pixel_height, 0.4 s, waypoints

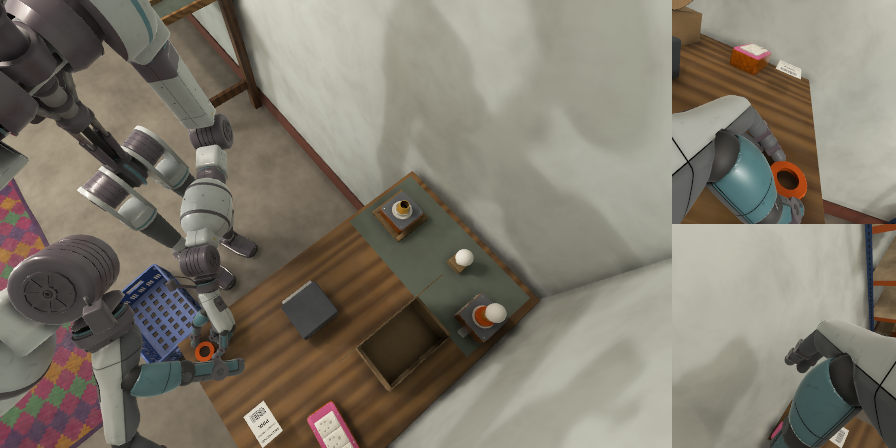R -174 544 -67, 76 62 -21, -42 21 -88, 119, tips 21 -14 152, 30 130 154, 6 130 155. L -367 1065 39, -40 60 -70, -87 -1 49, 30, tips 22 -22 153, 22 -92 154, 9 -54 89. Base. Camera 1083, 0 93 36, 100 0 0

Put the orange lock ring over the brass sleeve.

R207416539t500500500 L205347021500500500485t500487498i501512498m500500494 B500500500
